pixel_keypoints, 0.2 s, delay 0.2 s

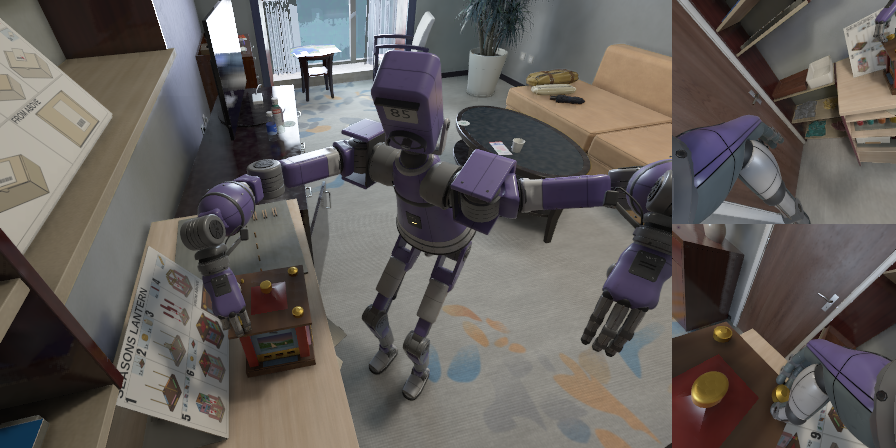R -218 222 822, 3 75 66, 42 60 -69, 26, tips 15 26 124, 24 67 125, 6 66 125, -10 40 66. L 447 157 609, 4 78 63, 66 -50 57, 96, tips 15 12 123, 21 -106 124, 4 -106 125, -13 -107 122. Base. Camera 893, -4 -77 -63

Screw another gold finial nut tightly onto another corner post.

R393594500403633498406653503t500505499i500497500m500496499r500501499 L795563500 B500500500
